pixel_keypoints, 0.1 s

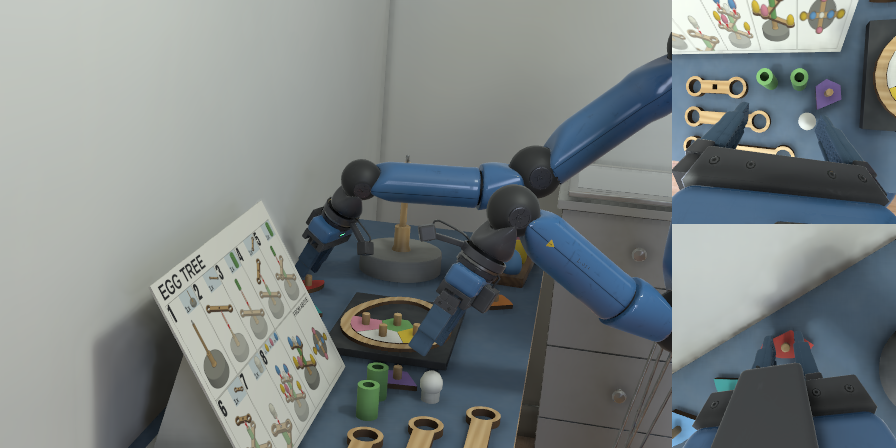R -55 82 1966, -45 73 51, 57 -21 80, 28. L 137 168 1478, -51 84 20, 33 -3 94, 94. Base. Camera 686, 5 -96 -28

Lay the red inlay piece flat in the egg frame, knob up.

R499502502 L636569500 B500500500
